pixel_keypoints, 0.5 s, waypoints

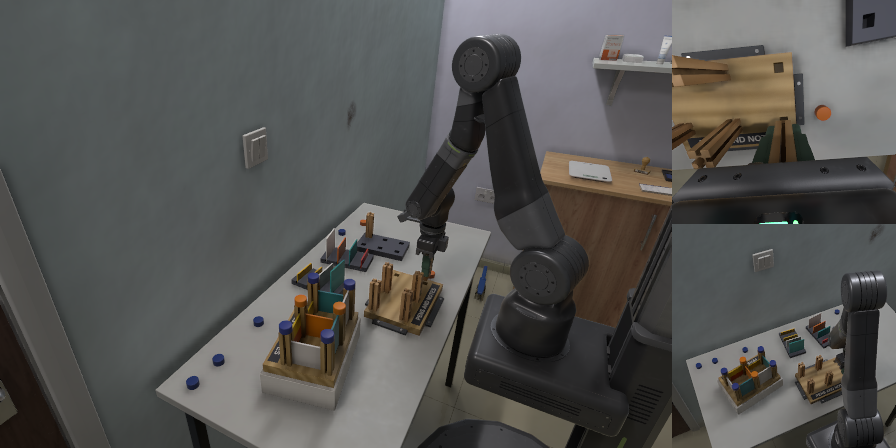R 260 129 1193, -1 88 47, 47 -41 78, 23. Base. Camera 747, 1 -88 -47

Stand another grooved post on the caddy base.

R594512501588570509590565494 B500500500
